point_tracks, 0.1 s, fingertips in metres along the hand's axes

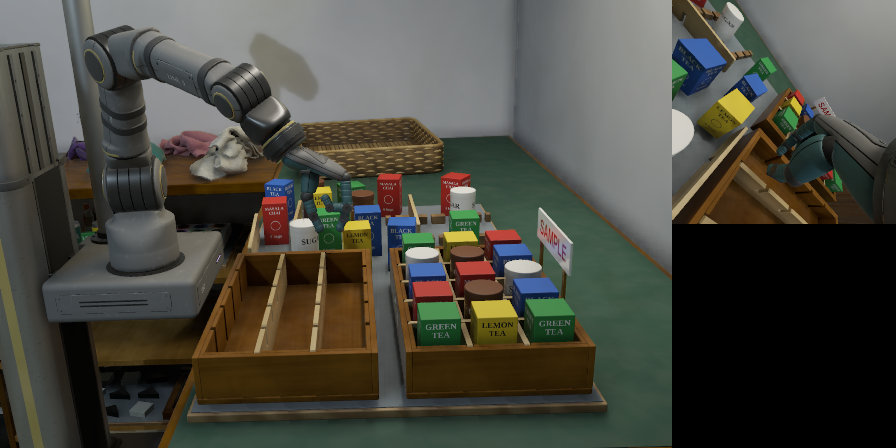R -8 0 962, 7 98 16, 99 -5 -11, 8, tips 12 25 105, 13 53 106, 5 37 62. Base. Camera 415, -4 -95 -31
0: (323.0, 136.9, 0.942)
1: (319.2, 223.7, 0.963)
2: (338.8, 222.7, 0.960)
3 thumb: (0.012, 0.025, 0.105)
4 index: (0.013, 0.053, 0.106)
5 middle: (0.005, 0.037, 0.062)
base: (0.000, 0.000, 0.000)

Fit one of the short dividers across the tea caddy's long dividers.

0: (345.6, 128.3, 1.000)
1: (341.9, 210.7, 1.018)
2: (360.6, 209.6, 1.015)
4 index: (0.013, 0.054, 0.106)
